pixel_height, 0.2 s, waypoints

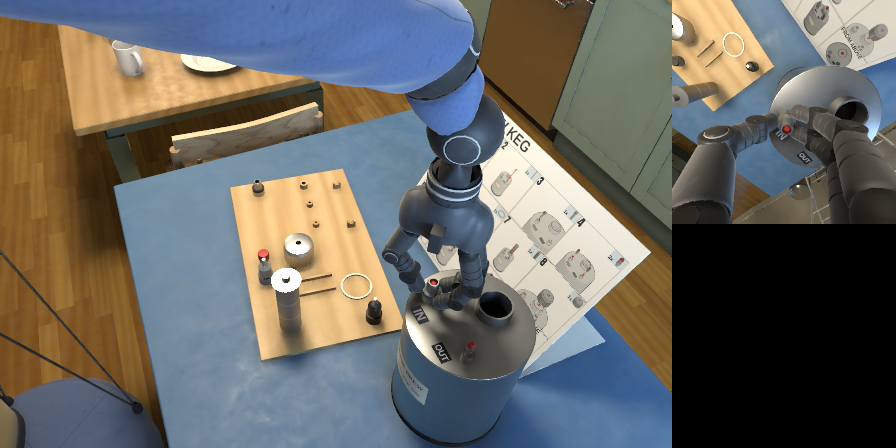R 131 602 445, 0 100 0, 92 0 -39, 15, tips 0 -19 176, 15 18 178, -15 20 178. Base. Camera 845, 0 73 68, 100 0 0

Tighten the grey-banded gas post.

R430284244500520500485t500505499i500496499m500496499 B500500500
